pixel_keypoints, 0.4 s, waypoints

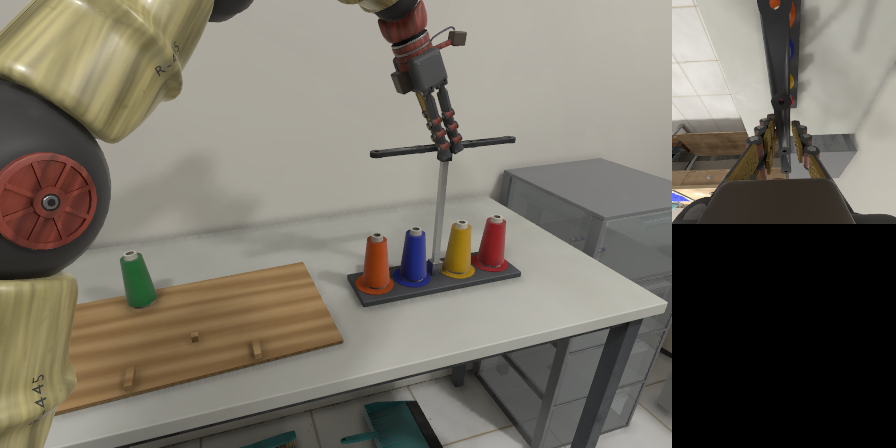R 207 -153 779, 42 77 49, -27 -41 87, 25. Camera 506, -2 -90 -43

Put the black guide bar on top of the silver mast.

R587293500617387482597373517
